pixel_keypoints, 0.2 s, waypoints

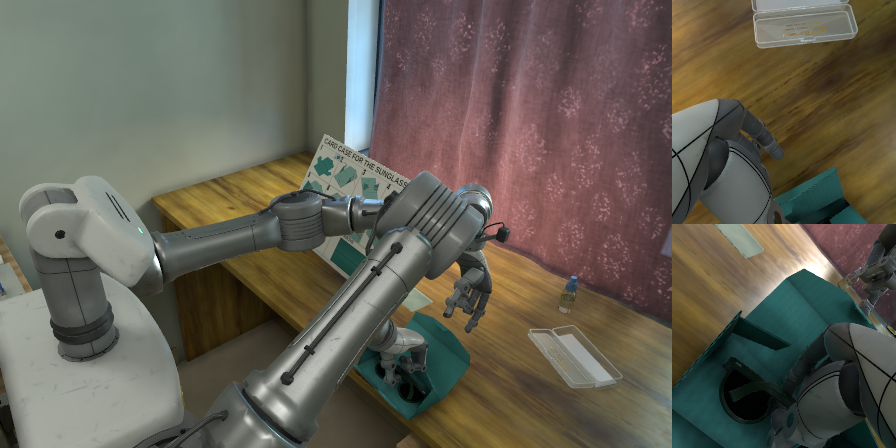R 135 313 1062, 8 92 38, 80 -29 53, 3, tips 17 37 122, 19 66 124, 7 46 74, -11 44 66. L 251 193 1053, -45 87 -19, -59 -45 -67, 46, tips 12 -8 133, 16 -94 134, 7 -47 80, -11 -43 71. Base. Camera 1565, 2 -86 -51

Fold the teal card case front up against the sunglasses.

R563651498560729496570720499t500497500i500502500m500501505r500500504 L646562500615634502628648498t500499500i500502499m500500500r500500500 B500499500
